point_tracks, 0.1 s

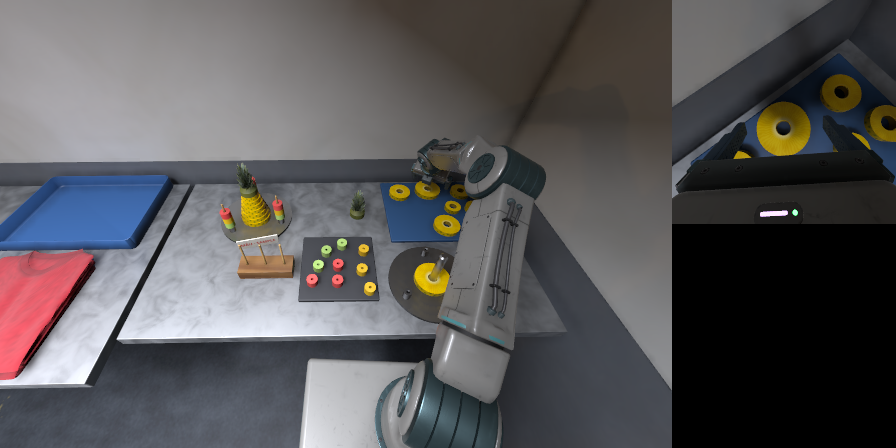R 355 -162 1007, 30 20 93, 85 39 -36, 110. Base. Camera 715, 0 -67 -75
0: (430.6, 167.1, 0.895)
1: (413.2, 174.1, 1.030)
2: (447.0, 185.6, 0.983)
base: (0.000, 0.000, 0.000)

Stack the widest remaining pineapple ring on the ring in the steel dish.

0: (429.8, 169.5, 0.903)
1: (412.6, 176.0, 1.038)
2: (446.1, 187.6, 0.992)
